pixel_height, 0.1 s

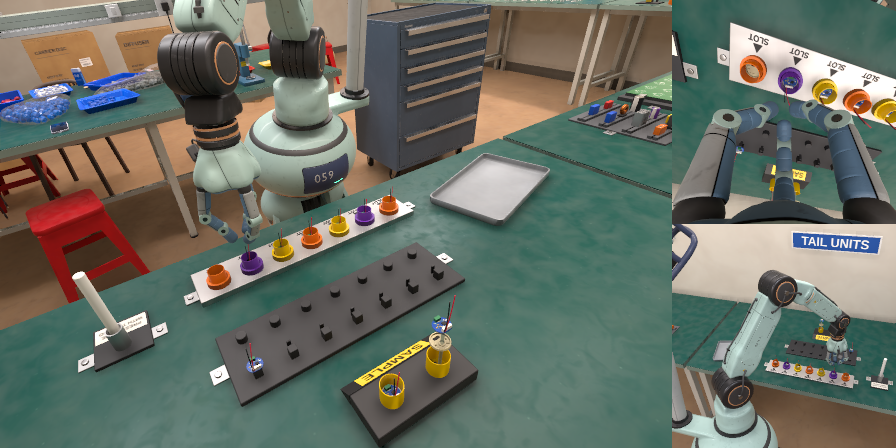R -182 338 481, -2 100 -5, 96 3 29, 15, tips 0 -16 147, 14 8 147, -13 8 147. Base. Camera 439, -5 57 82, 100 9 0

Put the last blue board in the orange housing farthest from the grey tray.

R240239111502499500501t500500500i500500500m500500500 B500500500
